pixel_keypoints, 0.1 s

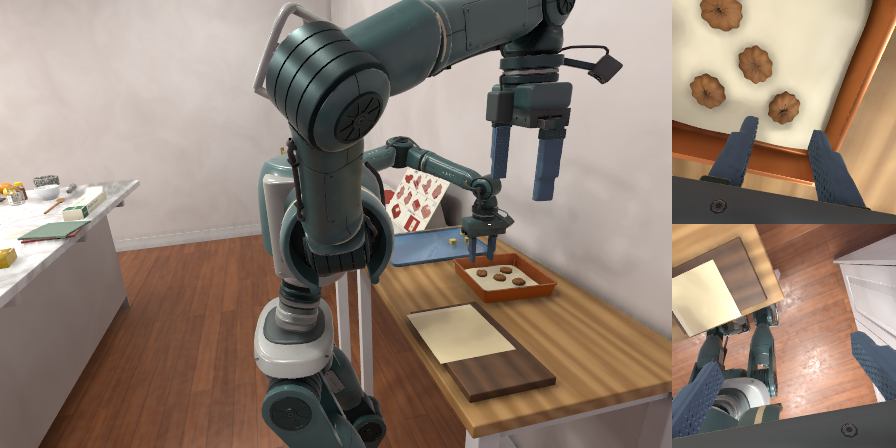R 244 -60 523, 5 94 33, 5 33 -94, 110. L 421 95 1137, 6 94 34, -99 10 -13, 44. Base. Camera 563, -5 -94 -33

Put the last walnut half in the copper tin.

R690290501 L636473516624533515643529515 B500500500
